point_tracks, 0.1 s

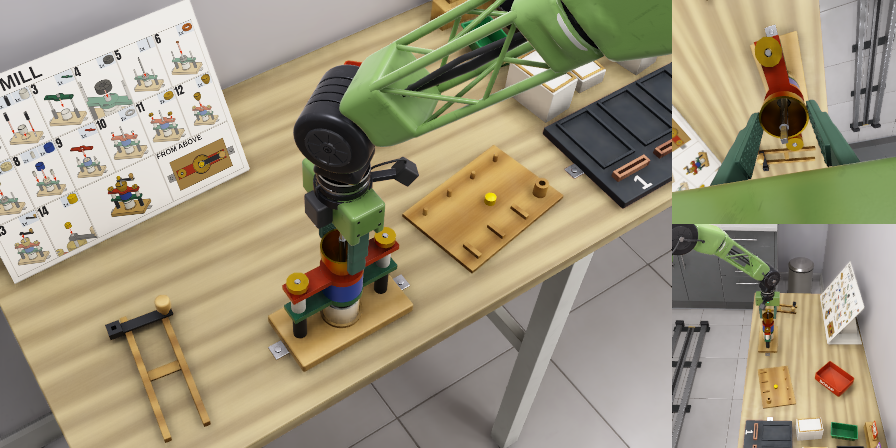R 7 34 1154, 0 61 80, 55 67 -51, 56. Base. Camera 1099, 1 -61 -79
0: (341.8, 190.7, 1.058)
1: (324.9, 229.8, 1.173)
2: (357.2, 270.1, 1.134)
base: (0.000, 0.000, 0.000)

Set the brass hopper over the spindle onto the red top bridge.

0: (341.8, 190.7, 1.058)
1: (322.8, 227.2, 1.176)
2: (359.4, 272.8, 1.132)
